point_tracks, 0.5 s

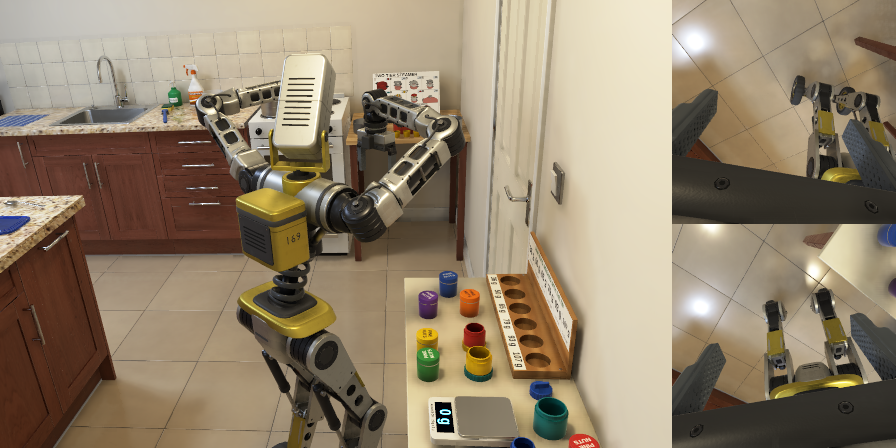R 122 -161 1768, 6 91 40, 67 26 -69, 110. L -115 -257 1997, 6 91 40, 67 26 -69, 110. Base. Camera 920, -6 -91 -41
0: (374.8, 130.1, 1.720)
1: (360.6, 165.0, 1.813)
2: (392.0, 173.8, 1.723)
10: (298.0, 111.7, 1.948)
11: (313.4, 150.3, 1.952)
12: (289.0, 143.6, 2.041)
base: (0.000, 0.000, 0.000)

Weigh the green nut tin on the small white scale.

0: (374.3, 130.0, 1.718)
1: (360.2, 164.9, 1.812)
2: (391.6, 173.7, 1.722)
10: (297.5, 111.6, 1.947)
11: (313.0, 150.2, 1.950)
12: (288.6, 143.5, 2.040)
base: (0.007, 0.000, -0.049)
